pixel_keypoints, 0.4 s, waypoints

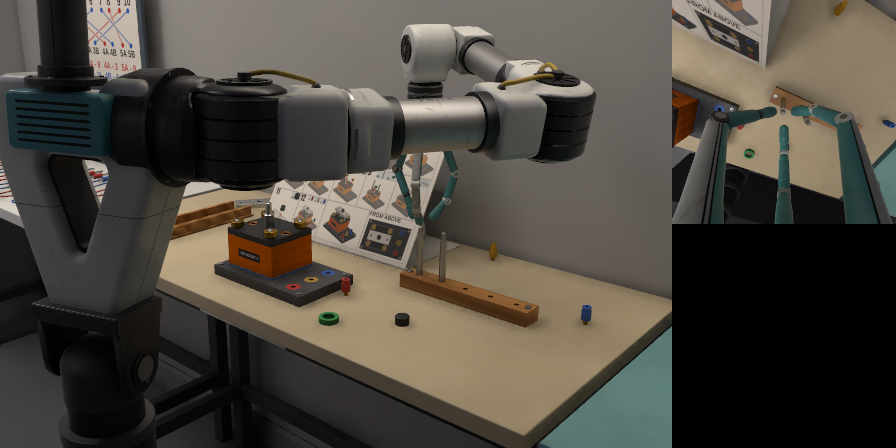R 153 -16 1321, 1 95 31, 66 23 -71, 26, tips 0 -19 200, 17 9 199, -17 10 199. Base. Camera 532, -1 -95 -31

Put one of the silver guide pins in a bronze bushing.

R586422511576515509592523512t500501500i499500500m501500500 B500500500
